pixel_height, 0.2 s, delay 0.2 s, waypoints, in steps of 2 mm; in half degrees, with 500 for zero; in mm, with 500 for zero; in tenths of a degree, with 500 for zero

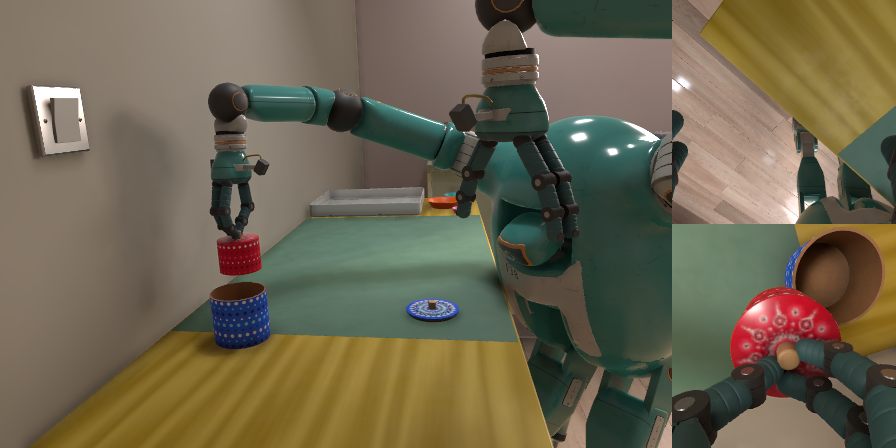R -205 206 937, -4 100 -8, -45 -9 -89, 1, tips 0 -9 145, 12 15 147, -12 3 144. L 193 131 578, 0 100 0, -47 0 88, 126, tips 0 75 145, 12 -74 147, -12 -74 147. Base. Camera 1268, -1 22 98, 100 6 0

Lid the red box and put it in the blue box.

R232229535501500500499t500508497i500488497m500500500 L507215568 B500500500
